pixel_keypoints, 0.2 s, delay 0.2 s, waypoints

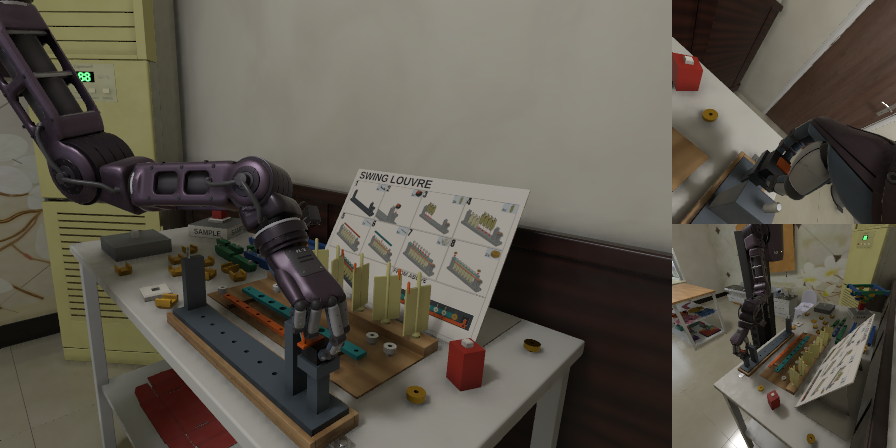R -20 141 478, -2 97 23, 69 18 -70, 23, tips 12 20 104, 20 55 105, 6 55 105, -9 36 47, -18 35 42. Base. Camera 1143, 2 -97 -23

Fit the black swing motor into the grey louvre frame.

R483549508474685496489699518t502523493i498489496m499491496r500500500l500500500 B500500500
